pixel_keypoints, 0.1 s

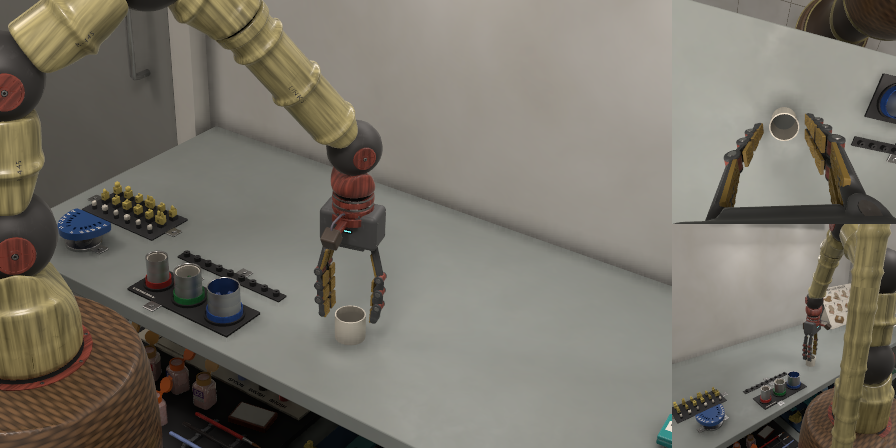R 24 128 1773, -1 87 50, -93 -19 31, 67. Base. Camera 1063, 0 -86 -50

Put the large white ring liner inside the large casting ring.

R515522500532625502496613497 B500500500
